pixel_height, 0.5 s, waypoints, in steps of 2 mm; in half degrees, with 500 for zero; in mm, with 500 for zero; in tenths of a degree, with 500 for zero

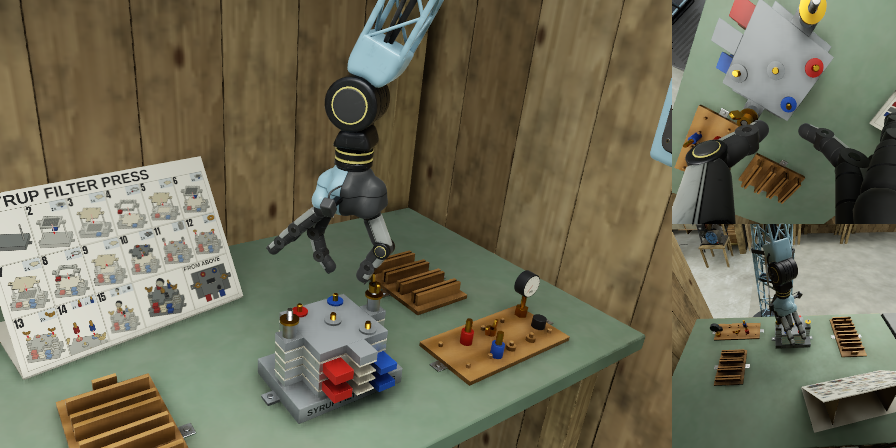R 43 453 857, 0 100 0, -89 0 45, 40, tips 0 -33 176, 30 125 157, 0 30 178, -30 125 157. Base. Camera 1481, 2 40 91, 100 -6 0

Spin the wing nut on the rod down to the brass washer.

R371270513500500500499t500501500i500500500m500500500r500500500 B500500500
